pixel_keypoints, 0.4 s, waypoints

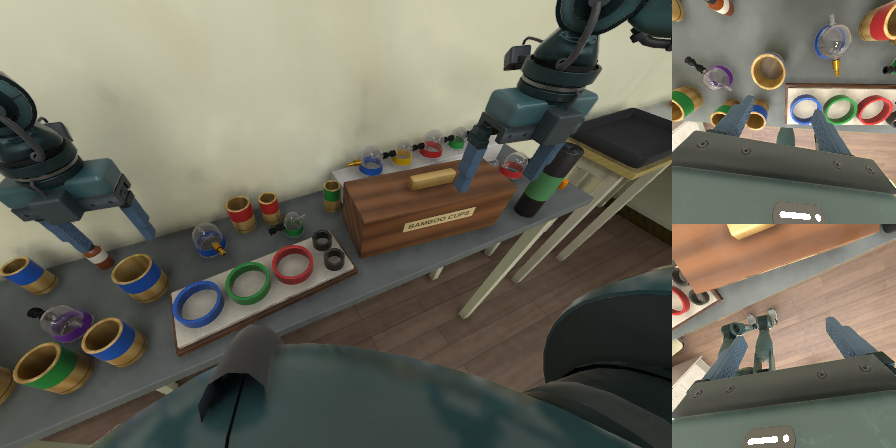R 243 -71 392, 0 68 73, 97 -18 17, 110. L -340 20 406, 0 67 74, 96 -19 18, 81. Base. Camera 493, 0 -68 -74

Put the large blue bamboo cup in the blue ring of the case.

R707303501622437501697419501 L219452604309524580241544584 B500500500
